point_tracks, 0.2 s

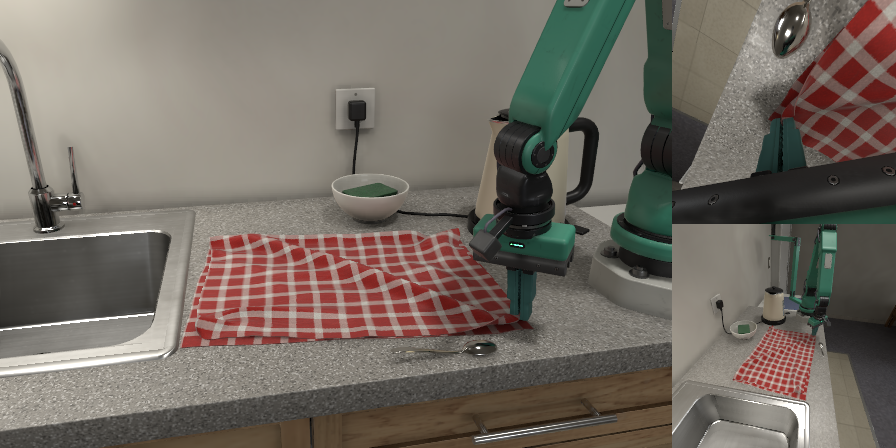R 243 110 705, 13 90 43, -83 -14 54, 2. Camera 400, -1 -92 -38
0: (522.2, 225.3, 0.653)
1: (528.7, 308.9, 0.699)
2: (511.8, 305.2, 0.710)

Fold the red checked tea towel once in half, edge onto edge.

0: (523.8, 227.8, 0.652)
1: (529.6, 311.3, 0.698)
2: (514.1, 307.8, 0.709)
